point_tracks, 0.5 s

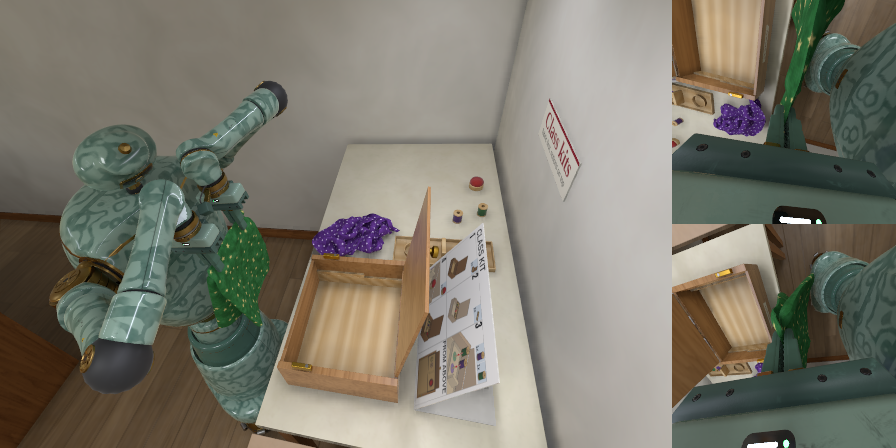R -281 99 795, 27 69 67, -94 4 33, 3. L -252 2 887, 26 70 67, -94 3 34, 3. Base. Camera 959, -14 -70 -70
0: (187.2, 230.5, 0.714)
1: (219.8, 264.9, 0.791)
2: (211.7, 264.9, 0.799)
10: (216.6, 188.8, 0.807)
11: (235.5, 223.8, 0.891)
12: (243.0, 223.5, 0.883)
base: (0.000, 0.000, 0.000)

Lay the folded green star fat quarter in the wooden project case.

0: (226.5, 255.5, 0.744)
1: (254.7, 286.3, 0.821)
2: (247.4, 286.2, 0.828)
10: (250.4, 212.3, 0.839)
11: (266.3, 244.1, 0.922)
12: (273.1, 243.9, 0.915)
